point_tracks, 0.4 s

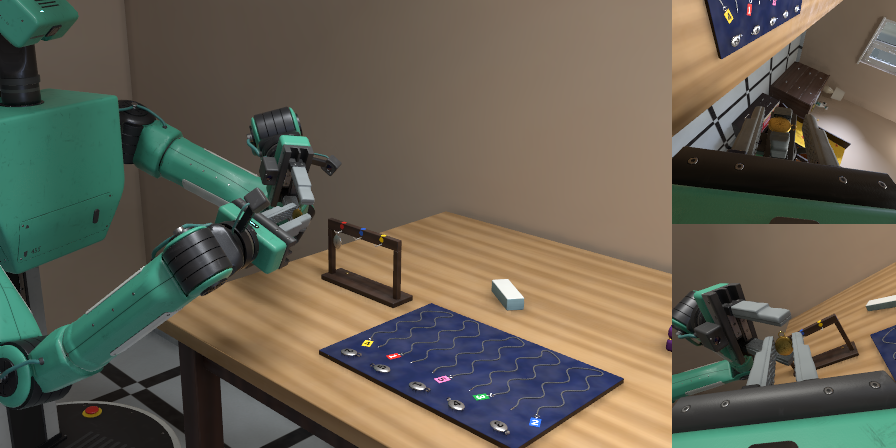R -61 -11 1235, 58 -29 77, 75 55 -36, 19. L -52 -20 1248, 24 66 -71, 26 -75 -61, 44. Camera 1366, -1 -95 -31
0: (241.5, 239.9, 1.143)
1: (284.9, 208.6, 1.242)
2: (304.2, 222.8, 1.228)
10: (285.3, 161.8, 1.333)
11: (305.9, 193.9, 1.229)
12: (296.2, 225.7, 1.268)

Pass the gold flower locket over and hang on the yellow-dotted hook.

0: (239.4, 240.8, 1.140)
1: (284.2, 210.1, 1.239)
2: (301.4, 222.8, 1.226)
10: (285.1, 160.4, 1.337)
11: (306.0, 191.3, 1.231)
12: (295.5, 225.2, 1.272)
